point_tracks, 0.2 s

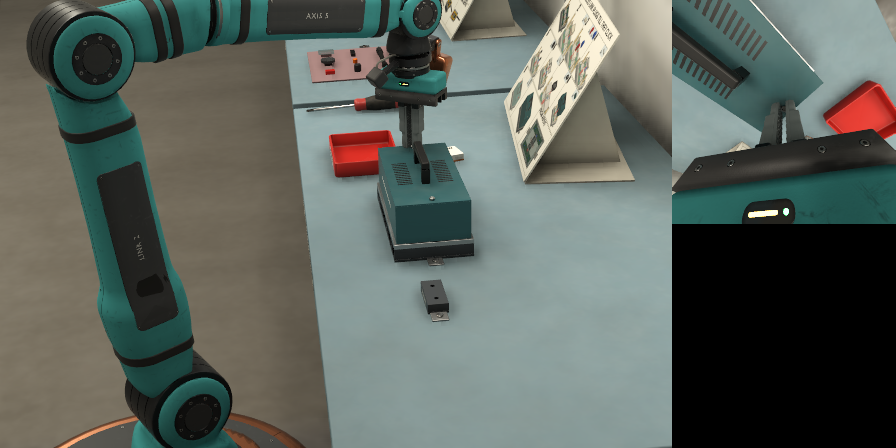R 129 -142 1831, 5 90 42, -87 -17 47, 7. Base. Camera 782, -5 -90 -43
0: (409.4, 70.9, 1.780)
1: (418.4, 140.3, 1.825)
2: (403.9, 138.2, 1.837)
base: (0.000, 0.000, 0.000)

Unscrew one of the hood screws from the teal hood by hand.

0: (409.7, 70.8, 1.780)
1: (417.2, 138.5, 1.833)
2: (405.5, 139.5, 1.832)
